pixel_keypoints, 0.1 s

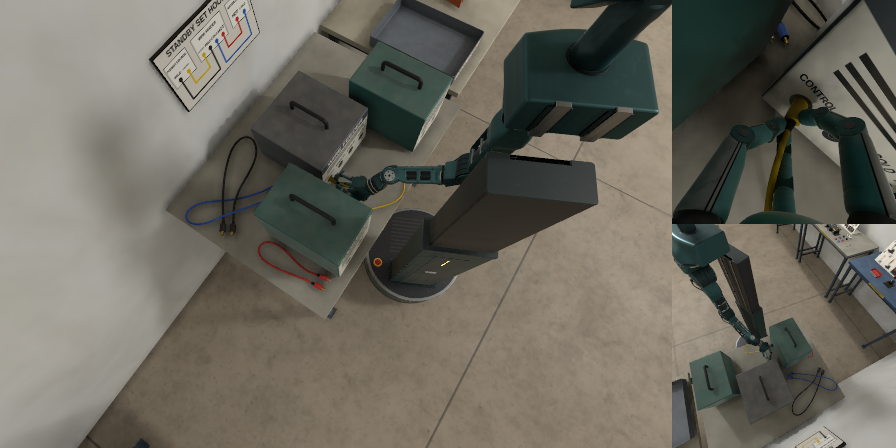R 15 -157 1345, -69 -21 70, 37 -92 9, 10, tips 0 -5 153, 24 14 152, -6 3 154. Base. Camera 2102, -3 -29 -96

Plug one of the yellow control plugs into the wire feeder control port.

R520442502497440503499434502t500511494i486492495m515491490 B500500500
